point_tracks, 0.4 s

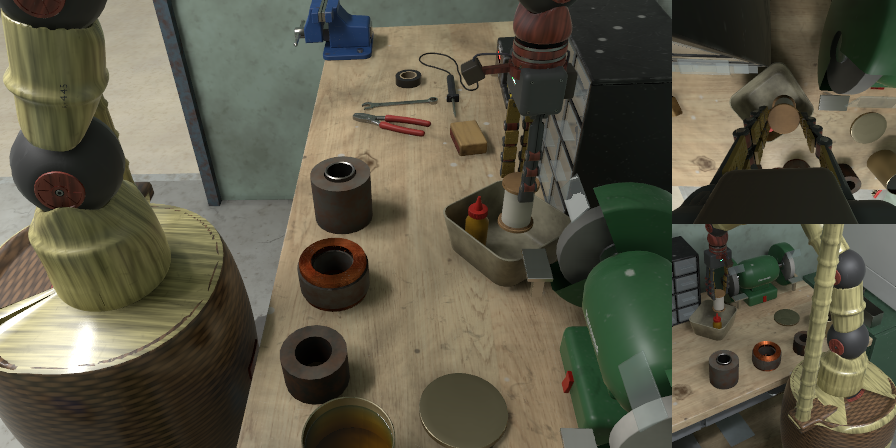R 264 -68 864, 8 77 64, -2 64 -77, 50. Camera 693, -8 -77 -64
0: (531.4, 99.6, 0.788)
1: (515.6, 161.5, 0.891)
2: (526.3, 189.9, 0.837)

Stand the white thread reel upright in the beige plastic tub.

0: (525.3, 143.9, 0.831)
1: (511.8, 199.6, 0.931)
2: (520.5, 225.4, 0.884)
